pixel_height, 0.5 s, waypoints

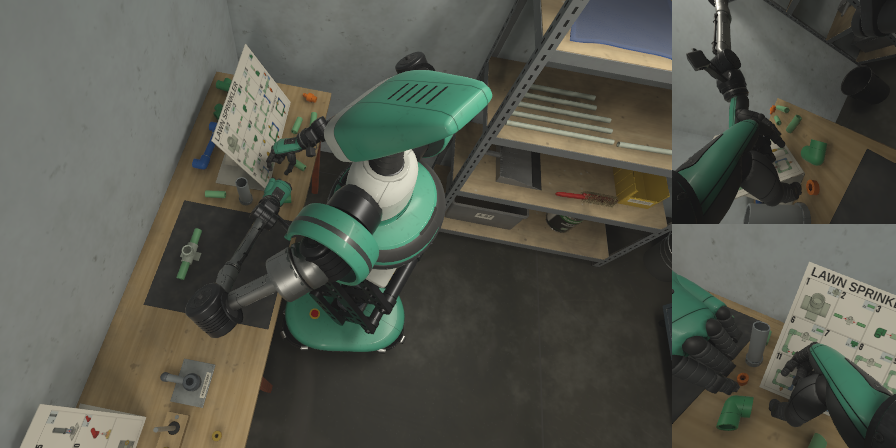R -118 1207 766, -21 93 -31, -97 -16 17, 24, tips 15 20 124, 15 74 126, 7 44 74, -10 40 66, -22 39 59. L -117 1209 667, -26 88 40, -55 21 -81, 38, tips 15 -10 124, 15 -83 126, 6 -44 74, -10 -40 66, -21 -39 60. Base. Camera 1305, 6 90 42, 100 -7 0

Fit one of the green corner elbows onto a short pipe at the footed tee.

R278169097500500500499t500500500m500500500r500501499l500500500 L282194074502505502501t500500500i500500500m499500500r500500500l499500499 B500500500
